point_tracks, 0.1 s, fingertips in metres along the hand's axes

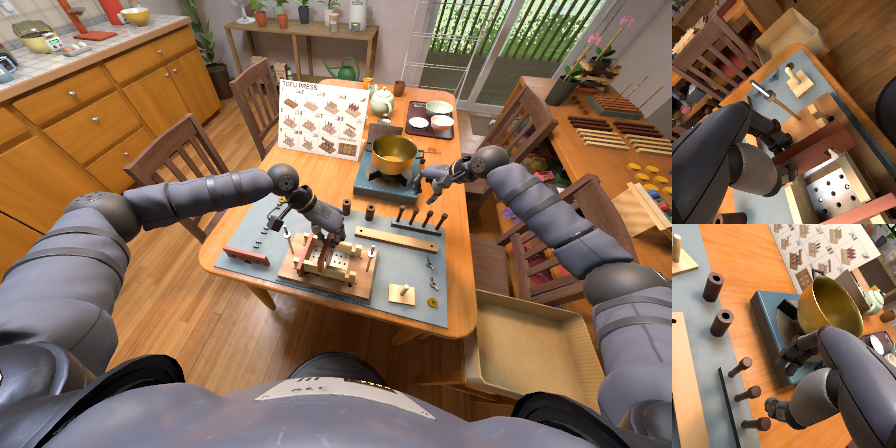R 278 -90 709, 0 59 81, -50 -70 51, 34, tips 15 22 125, 24 71 125, 6 71 126, -10 40 66, -21 39 59. L -21 50 632, 0 59 81, -97 -20 15, 7, tips 14 -35 124, 24 -57 125, 7 -57 125, -10 -42 56, -22 -42 51. Base. Camera 700, 0 -59 -81
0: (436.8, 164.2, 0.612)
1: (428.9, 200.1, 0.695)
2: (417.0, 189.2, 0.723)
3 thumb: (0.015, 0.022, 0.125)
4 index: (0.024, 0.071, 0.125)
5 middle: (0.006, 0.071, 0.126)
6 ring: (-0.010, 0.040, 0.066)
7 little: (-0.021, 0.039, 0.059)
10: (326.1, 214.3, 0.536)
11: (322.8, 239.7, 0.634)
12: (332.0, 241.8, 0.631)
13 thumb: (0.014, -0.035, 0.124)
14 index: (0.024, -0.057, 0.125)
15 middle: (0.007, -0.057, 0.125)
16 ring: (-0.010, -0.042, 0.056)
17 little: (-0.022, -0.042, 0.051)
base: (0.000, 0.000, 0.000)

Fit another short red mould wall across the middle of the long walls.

0: (436.7, 164.2, 0.613)
1: (428.8, 200.1, 0.696)
2: (416.9, 189.2, 0.723)
4 index: (0.023, 0.071, 0.126)
5 middle: (0.006, 0.072, 0.126)
10: (326.4, 216.4, 0.539)
11: (324.3, 241.6, 0.637)
12: (331.1, 243.2, 0.634)
13 thumb: (0.016, -0.053, 0.117)
14 index: (0.022, -0.047, 0.122)
15 middle: (0.006, -0.049, 0.121)
16 ring: (-0.011, -0.042, 0.057)
